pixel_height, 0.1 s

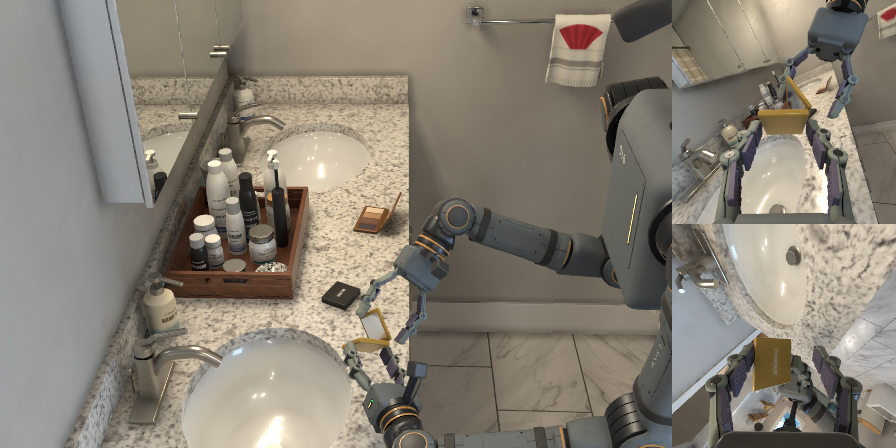R 45 962 1139, -58 62 -53, 78 62 -12, 76. L 19 968 1067, -27 -4 96, 87 41 27, 59. Camera 1106, -2 55 84, 100 4 0

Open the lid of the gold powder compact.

R392320141505510502499 L368353138500499500491
